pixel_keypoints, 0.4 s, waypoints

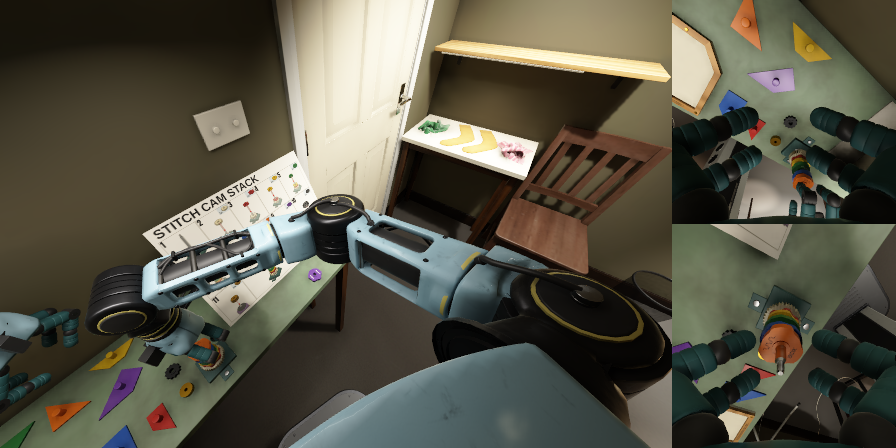R -278 249 456, -1 68 73, 98 15 -13, 40, tips 19 -28 112, 19 28 112, -19 28 112, -19 -28 112. L -474 233 378, 0 68 74, 2 -74 68, 36, tips 19 26 111, 19 -26 110, -19 -26 110, -19 26 111. Base. Camera 611, 0 -68 -73

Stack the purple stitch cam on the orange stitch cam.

R390582614402607616417637571t500500500i500500500m500500500r500500500 L141672501233679496207730505t500500499i500500500m500500500r500500500 B500500500
